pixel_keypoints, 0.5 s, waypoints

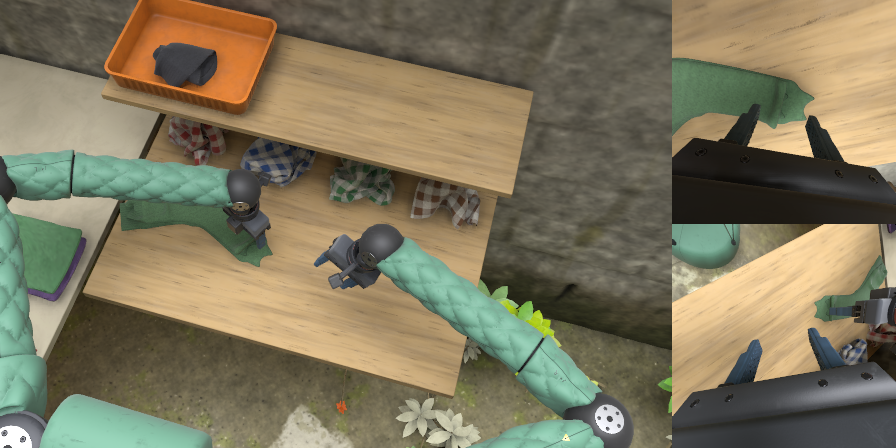R -7 104 1662, -45 29 84, -75 -64 -18, 65. L -203 24 1833, 0 46 89, 72 61 -32, 64. Base. Camera 1705, 1 -46 -89

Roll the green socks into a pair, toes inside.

R523550500 L411489527428543524403507526 B500500500
